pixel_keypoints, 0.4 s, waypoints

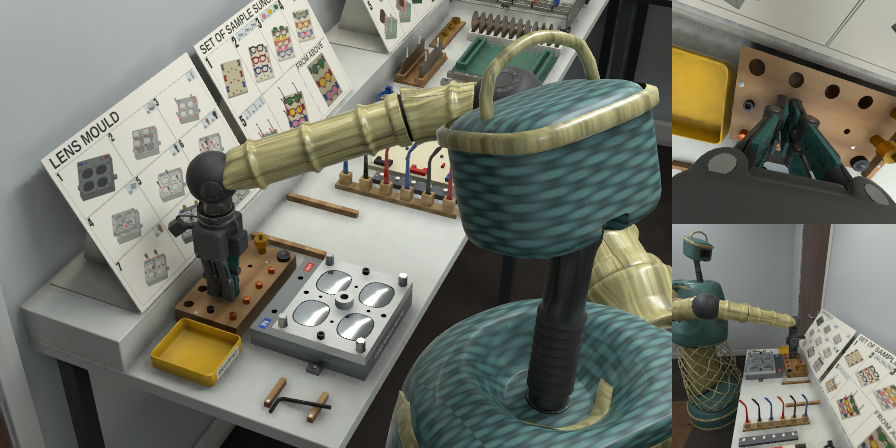R -198 111 1654, 0 81 59, 42 -54 73, 4. Base. Camera 1115, -1 -81 -59

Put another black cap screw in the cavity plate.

R382488488385576490390567488 B500500500
